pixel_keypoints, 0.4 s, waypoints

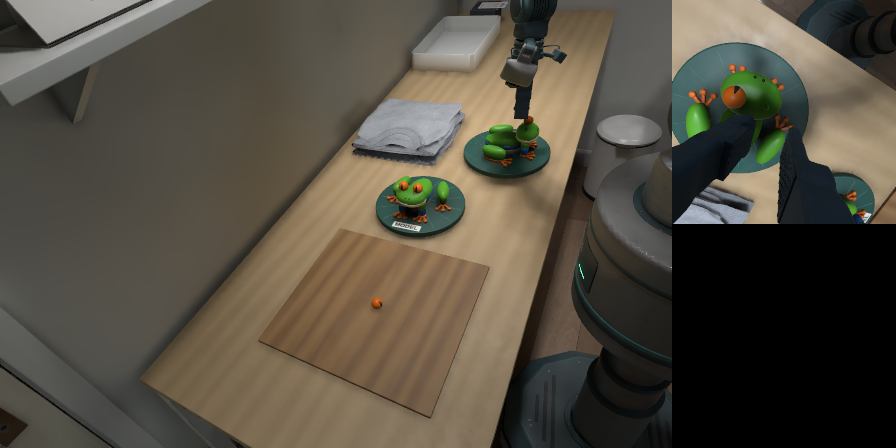R 466 -279 1075, 13 83 54, -34 54 -76, 28. Base. Camera 748, -18 -73 -66

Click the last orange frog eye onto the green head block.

R652303435649373441654385435 B500500500
